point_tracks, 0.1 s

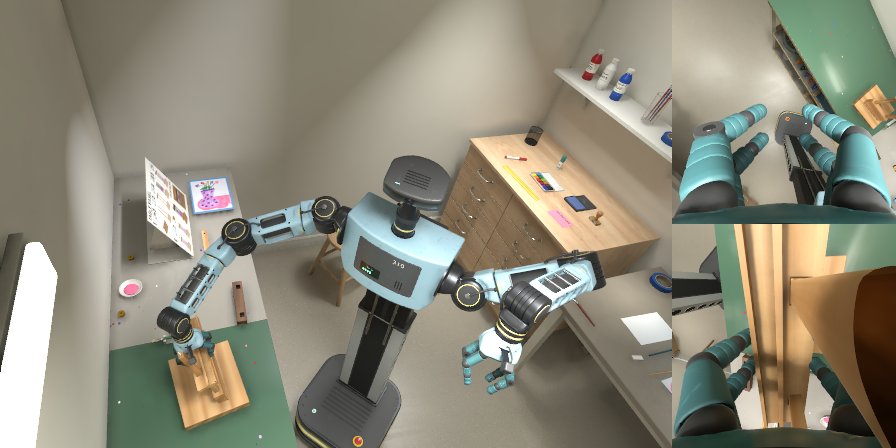R -437 412 1419, 7 64 77, -90 38 -23, 55, tips 19 -35 131, 19 36 131, -19 36 131, -19 -36 131. L 318 340 988, -28 84 47, -93 -35 7, 36, tips 19 26 131, 19 -26 131, -19 -26 131, -19 26 131. Base. Camera 1589, 12 -70 -70
0: (184.6, 336.0, 1.327)
1: (208.5, 347.6, 1.427)
2: (185.7, 358.1, 1.410)
3: (0.019, -0.035, 0.131)
4: (0.019, 0.036, 0.131)
5: (-0.019, 0.036, 0.131)
6: (-0.019, -0.036, 0.131)
10: (503.3, 338.1, 0.932)
11: (466.6, 372.3, 0.990)
12: (490.7, 381.7, 0.986)
13: (0.019, 0.026, 0.131)
14: (0.019, -0.026, 0.131)
15: (-0.019, -0.026, 0.131)
16: (-0.019, 0.026, 0.131)
base: (0.000, 0.000, 0.000)

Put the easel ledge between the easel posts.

0: (189.6, 340.9, 1.356)
1: (210.4, 352.9, 1.455)
2: (192.5, 361.2, 1.441)
3: (0.019, -0.007, 0.123)
4: (0.019, -0.008, 0.113)
5: (-0.019, -0.008, 0.113)
6: (-0.019, 0.009, 0.113)
10: (503.4, 338.1, 0.932)
11: (466.5, 372.2, 0.990)
12: (490.9, 381.7, 0.986)
14: (0.019, -0.027, 0.131)
15: (-0.019, -0.026, 0.132)
